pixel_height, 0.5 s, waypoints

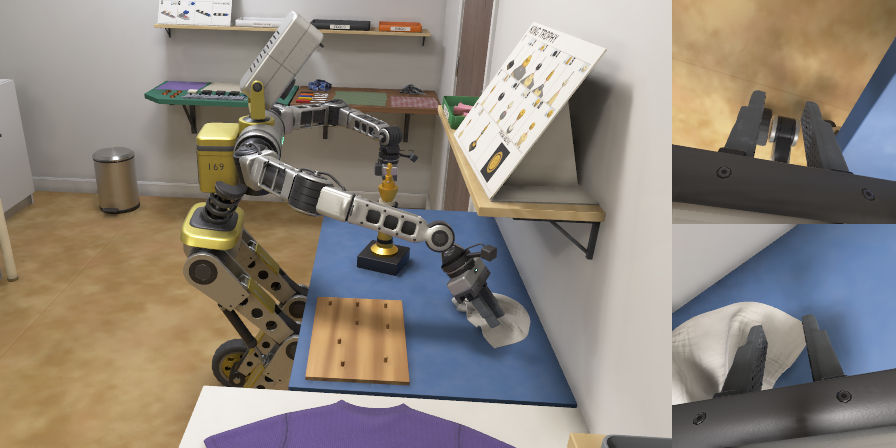R 354 693 1096, 59 74 -30, -46 0 -89, 33. L 189 739 1906, 0 100 0, 2 0 -100, 33. Base. Camera 751, 1 41 91, 100 -2 0

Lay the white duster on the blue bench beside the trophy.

R497333016500500500500 L386195012 B500500500
